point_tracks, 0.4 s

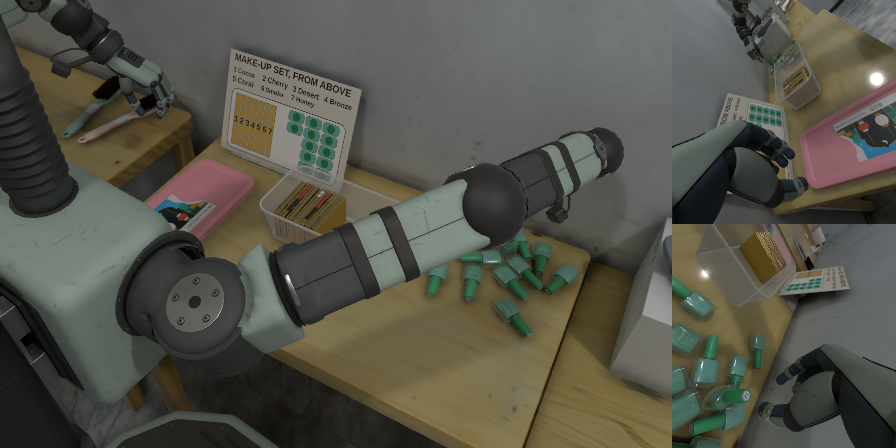R 302 -33 998, 14 58 80, -74 -47 47, 16, tips 13 20 105, 13 59 105, 5 37 62, -8 34 56. L -338 -206 1080, 2 70 71, -99 -8 10, 23, tips 12 -22 104, 18 -57 105, 4 -57 106, -11 -57 102. Base. Camera 795, -1 -70 -71
0: (522.6, 155.5, 0.901)
1: (524.1, 208.2, 0.989)
2: (505.3, 198.5, 1.006)
3: (0.013, 0.020, 0.105)
4: (0.013, 0.059, 0.105)
5: (0.005, 0.037, 0.062)
6: (-0.008, 0.034, 0.056)
10: (132.2, 50.4, 0.995)
11: (138.1, 109.5, 1.082)
12: (160.6, 110.8, 1.078)
13: (0.012, -0.022, 0.104)
14: (0.018, -0.057, 0.105)
15: (0.004, -0.057, 0.106)
16: (-0.011, -0.057, 0.102)
base: (0.000, 0.000, 0.000)

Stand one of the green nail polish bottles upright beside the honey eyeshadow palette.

0: (525.2, 156.0, 0.901)
1: (525.6, 207.5, 0.991)
2: (509.0, 199.2, 1.005)
3: (0.013, 0.023, 0.104)
4: (0.013, 0.054, 0.105)
6: (-0.008, 0.033, 0.055)
10: (131.7, 50.4, 0.994)
11: (137.6, 109.5, 1.082)
12: (160.3, 110.9, 1.078)
13: (0.013, -0.021, 0.104)
16: (-0.011, -0.056, 0.102)
